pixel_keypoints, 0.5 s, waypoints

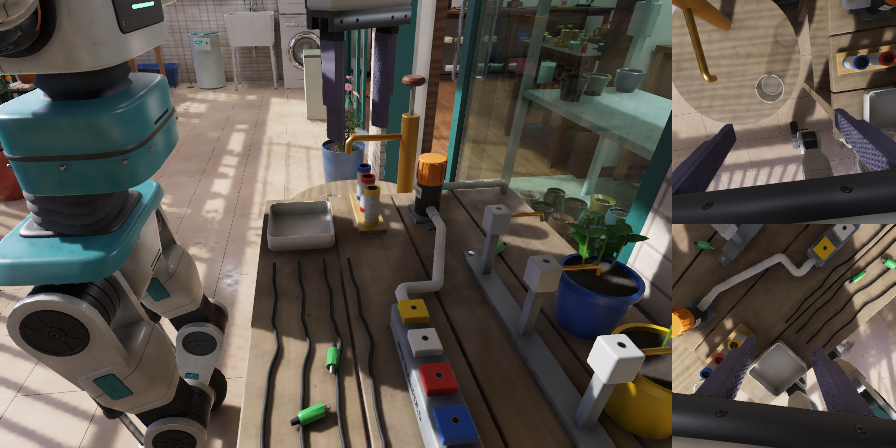R 31 -133 547, 1 86 51, -74 35 -57, 72. L -15 -319 865, 1 86 51, 9 51 -86, 128. Camera 401, -1 -86 -52

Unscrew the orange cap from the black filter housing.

R556213598583352516522343661 L491178506495282507489262506
